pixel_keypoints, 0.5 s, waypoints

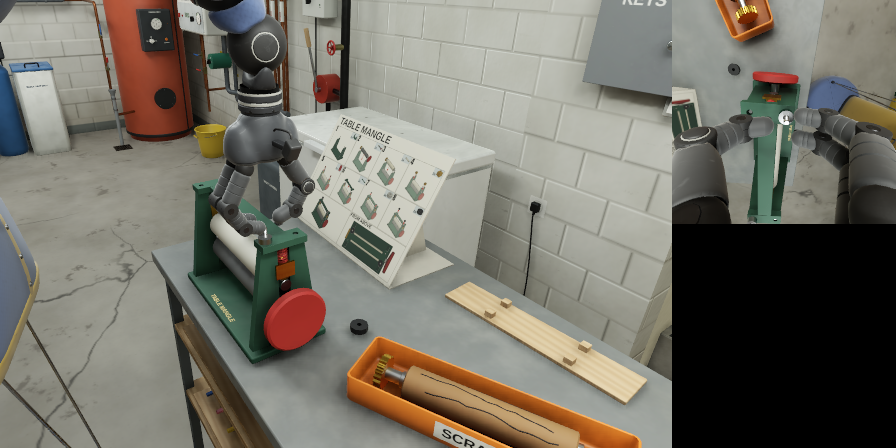R -107 2 738, -2 89 45, -81 25 -53, 22, tips 0 -24 159, 15 21 160, -15 20 160. Camera 581, 2 -89 -45

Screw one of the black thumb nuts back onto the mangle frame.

R486365526493465544478488502t500490500i500511500m500512500
